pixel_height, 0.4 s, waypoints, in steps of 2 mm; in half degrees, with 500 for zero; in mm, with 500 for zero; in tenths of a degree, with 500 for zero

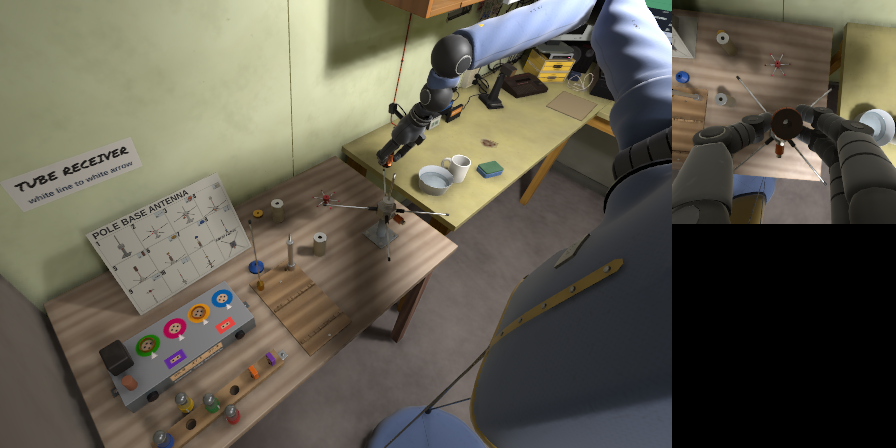R 203 675 896, -26 93 27, 72 -1 70, 25, tips 0 -24 176, 15 23 178, -15 24 178. Base. Camera 1837, 5 74 67, 100 -6 0

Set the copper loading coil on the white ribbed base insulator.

R397163579501499503485t500507497i500494498m500494498 B500500500
